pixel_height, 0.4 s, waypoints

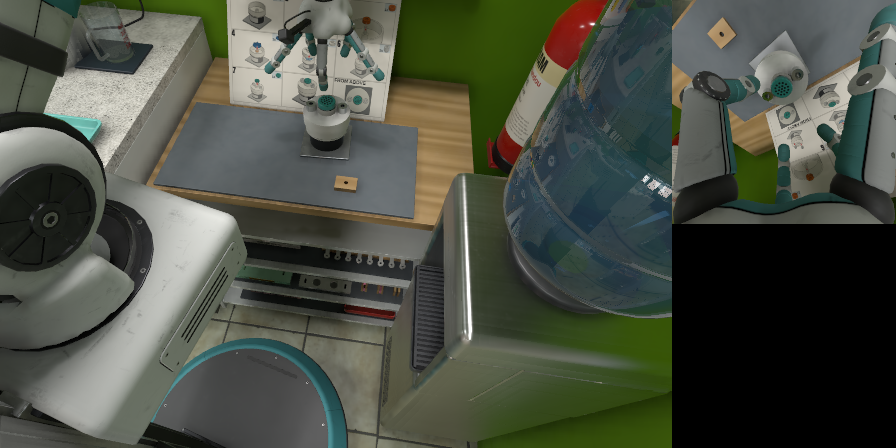R -11 479 709, 3 100 9, 9 -10 99, 94, tips 0 -56 146, 111 -36 131, 32 44 147, -32 44 146, -109 -35 133. Base. Camera 704, 1 83 55, 100 -2 0

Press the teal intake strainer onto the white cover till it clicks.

R326036284529500489516t500494500i502499498m504507500r496506500l496499496
